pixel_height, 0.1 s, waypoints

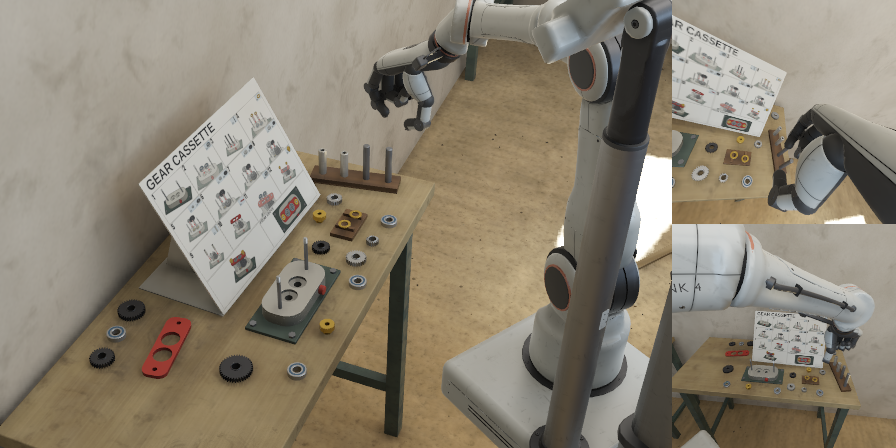R 111 993 1587, -5 100 -4, -69 -1 72, 26, tips 23 32 156, 24 97 157, 9 62 105, -14 57 94, -30 55 85. Base. Camera 1246, 0 62 79, 100 1 0

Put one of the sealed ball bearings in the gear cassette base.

R392124247501500502495t501505498i500499500m500500500r500499500l501500500 B500500500
